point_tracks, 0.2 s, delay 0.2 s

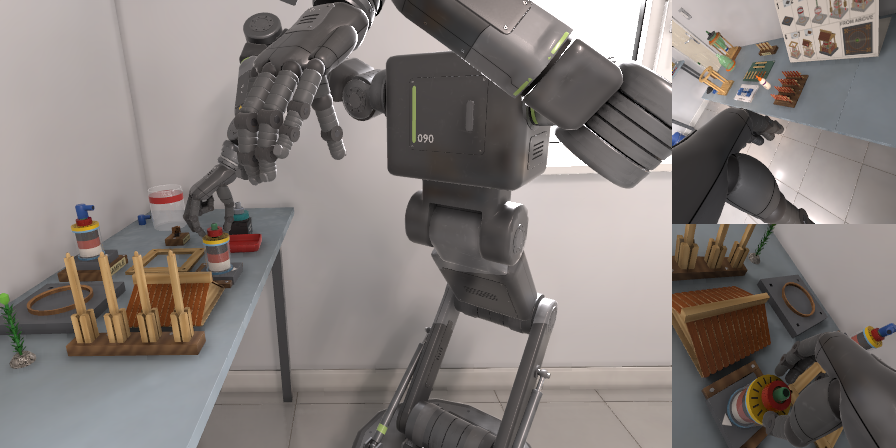R -271 8 961, 4 95 32, -89 18 -42, 40, tips 15 19 124, 24 74 125, 6 74 125, -10 41 62, -22 40 57. L -37 -65 419, 4 95 31, 66 -26 70, 96, tips 15 12 123, 21 -106 124, 4 -106 125, -13 -107 122, -28 -104 102. Base. Camera 419, -3 -95 -31
0: (205.3, 173.5, 0.923)
1: (226.2, 224.2, 0.974)
2: (198.9, 229.2, 0.949)
3: (0.015, 0.019, 0.124)
4: (0.024, 0.074, 0.125)
5: (0.006, 0.074, 0.125)
6: (-0.010, 0.041, 0.062)
7: (-0.022, 0.040, 0.057)
10: (287.8, 19.9, 0.381)
11: (336.1, 147.6, 0.460)
12: (248.5, 165.7, 0.378)
13: (0.015, 0.012, 0.123)
14: (0.021, -0.106, 0.124)
15: (0.004, -0.106, 0.125)
16: (-0.013, -0.107, 0.122)
17: (-0.028, -0.104, 0.102)
base: (0.000, 0.000, 0.000)

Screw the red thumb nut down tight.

0: (205.6, 173.6, 0.923)
1: (218.9, 222.5, 0.989)
2: (206.2, 231.3, 0.933)
4: (0.024, 0.075, 0.125)
6: (-0.010, 0.041, 0.065)
7: (-0.021, 0.040, 0.059)
10: (287.8, 19.5, 0.381)
11: (336.1, 147.4, 0.460)
12: (248.5, 165.4, 0.378)
